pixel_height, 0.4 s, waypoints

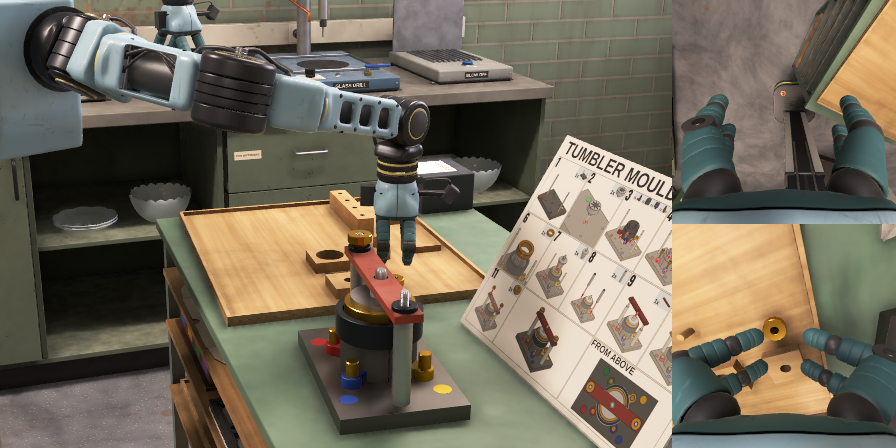R 92 525 1350, -1 100 0, -3 0 -100, 33, tips 19 -25 109, 19 24 109, -19 25 109, -19 -24 109. L -295 329 1838, 0 100 0, 68 0 -73, 112, tips 19 66 131, 19 -66 131, -19 -66 131, -19 66 131. Base. Camera 576, 0 32 95, 100 -1 0

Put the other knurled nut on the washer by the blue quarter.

R395273029501468499500t500500500i500501500m500500500r500500500 L180074247 B500500500
